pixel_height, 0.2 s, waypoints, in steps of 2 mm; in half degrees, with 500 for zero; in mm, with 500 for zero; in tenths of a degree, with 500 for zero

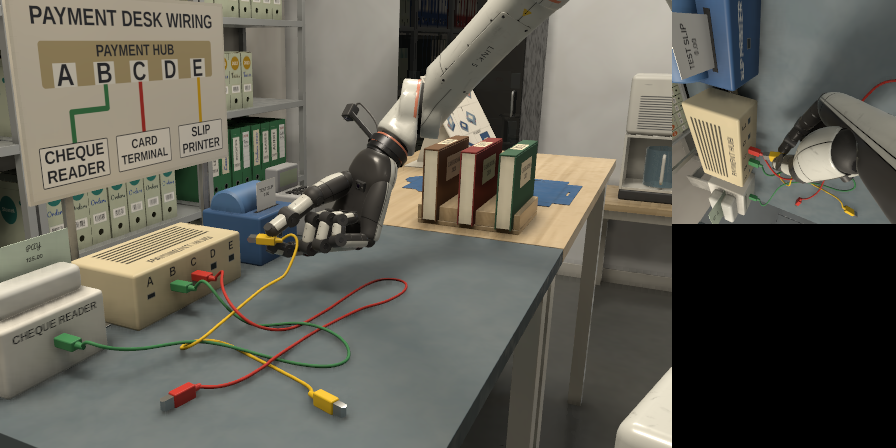R -84 263 909, -82 13 -56, 5 99 14, 0, tips 22 65 176, 22 91 178, 9 64 89, -14 61 79, -31 59 72. Base. Camera 1223, 0 27 96, 100 0 0

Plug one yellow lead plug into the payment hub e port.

R275228479491513489500t502524490i504474491m500500500r500500500l501500500 B500500500
